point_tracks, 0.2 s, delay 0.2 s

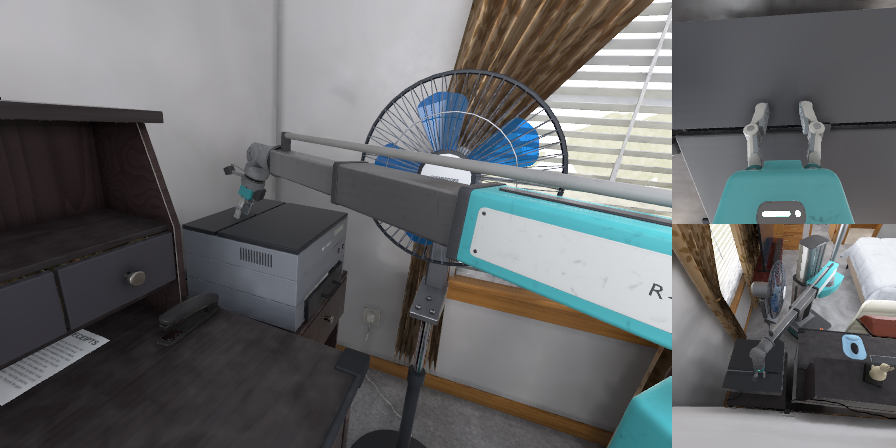R -289 -33 956, -42 81 41, 35 -27 89, 34. Camera 437, 7 -95 -31
0: (253.3, 178.5, 0.906)
1: (235.5, 214.4, 0.932)
2: (246.4, 210.1, 0.980)

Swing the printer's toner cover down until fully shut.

0: (260.9, 178.1, 0.889)
1: (232.2, 210.7, 0.904)
2: (251.3, 204.0, 0.984)
